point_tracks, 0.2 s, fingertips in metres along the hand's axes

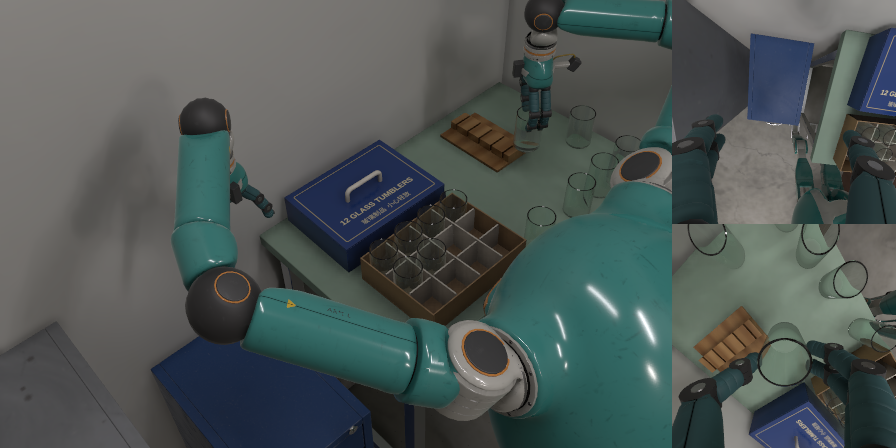R 399 -224 1546, 8 69 72, 9 71 -70, 48, tips 0 -33 145, 12 32 147, -12 33 147. L -168 18 1248, 8 69 72, 70 -55 45, 126, tips 0 75 145, 12 -74 147, -12 -74 147. Base. Camera 1968, -8 -69 -72
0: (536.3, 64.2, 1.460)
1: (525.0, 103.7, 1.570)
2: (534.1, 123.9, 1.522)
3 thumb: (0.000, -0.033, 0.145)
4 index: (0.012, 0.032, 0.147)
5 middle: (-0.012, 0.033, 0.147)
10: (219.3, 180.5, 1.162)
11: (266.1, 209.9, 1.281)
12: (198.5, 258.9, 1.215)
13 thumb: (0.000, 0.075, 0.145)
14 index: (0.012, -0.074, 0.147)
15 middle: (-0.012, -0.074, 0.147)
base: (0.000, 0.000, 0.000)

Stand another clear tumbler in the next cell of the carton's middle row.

0: (522.7, 76.3, 1.432)
1: (513.2, 118.2, 1.536)
2: (520.2, 134.5, 1.498)
3 thumb: (0.000, -0.022, 0.143)
4 index: (0.012, 0.023, 0.145)
5 middle: (-0.012, 0.023, 0.145)
10: (219.3, 180.6, 1.162)
11: (266.1, 209.9, 1.281)
12: (198.5, 258.9, 1.215)
